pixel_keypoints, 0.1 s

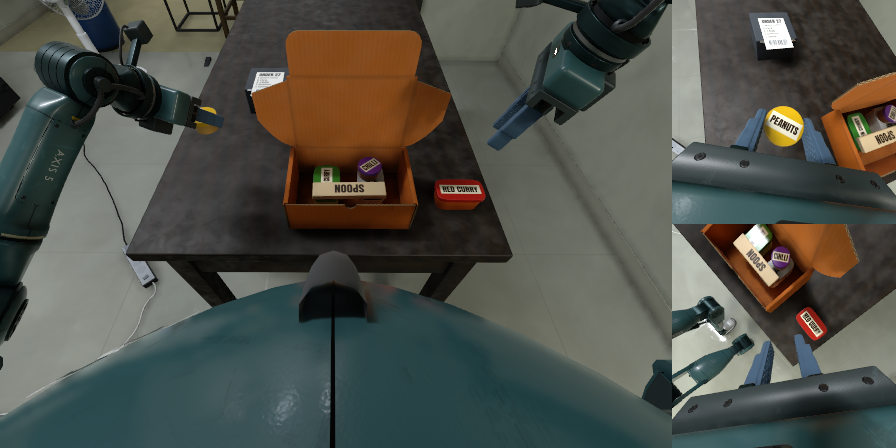R 232 -129 413, -25 41 87, 46 -75 48, 30. L -246 -200 553, 29 -11 95, 91 35 -24, 49. Base. Head 0 55. Camera 508, 0 -57 -82

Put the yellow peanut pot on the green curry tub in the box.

R733277565 L320333547386362539360350536 B500500500
